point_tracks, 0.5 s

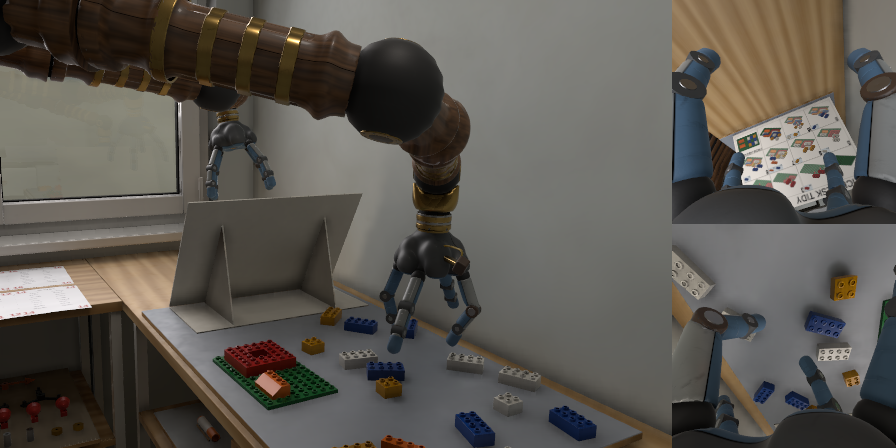R 159 187 1130, -4 98 17, -88 -12 46, 72, tips 0 -46 179, 146 0 157, 0 46 179, -144 0 159. L -256 -98 1745, 18 98 3, 59 -13 80, 195, tips 0 110 179, 110 0 179, 0 -110 179, -110 0 179. Base. Camera 469, 2 -98 -18
0: (429.9, 263.0, 1.109)
1: (450.9, 334.9, 1.108)
2: (401.2, 324.7, 1.151)
3: (0.000, -0.046, 0.179)
4: (0.146, 0.000, 0.157)
5: (0.000, 0.046, 0.179)
6: (-0.144, 0.000, 0.159)
10: (232.0, 143.2, 1.741)
11: (267.0, 183.5, 1.831)
12: (210.9, 190.7, 1.659)
13: (0.000, 0.110, 0.179)
14: (0.110, 0.000, 0.179)
15: (0.000, -0.110, 0.179)
16: (-0.110, 0.000, 0.179)
base: (0.000, 0.000, 0.000)

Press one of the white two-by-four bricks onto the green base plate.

0: (470.6, 277.2, 1.138)
1: (492.9, 345.6, 1.144)
2: (441.1, 338.4, 1.174)
5: (0.000, 0.046, 0.180)
6: (-0.146, 0.000, 0.158)
10: (232.1, 143.4, 1.742)
11: (267.1, 183.8, 1.831)
12: (211.0, 190.9, 1.659)
